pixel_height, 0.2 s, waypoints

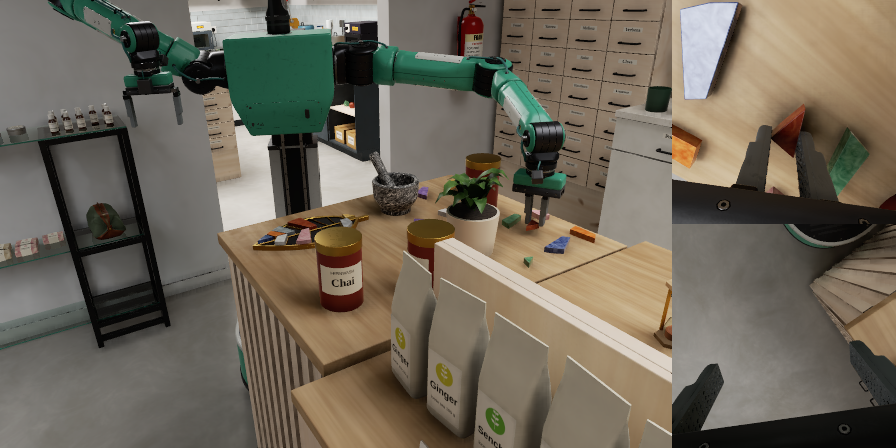R -487 292 1363, 0 100 0, 100 0 2, 110. L 463 546 1181, 1 100 1, -82 0 57, 22. Base. Camera 581, -2 41 91, 100 5 0

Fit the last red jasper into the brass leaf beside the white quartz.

R156120289500500500500 L536199086500500500478 B500500500
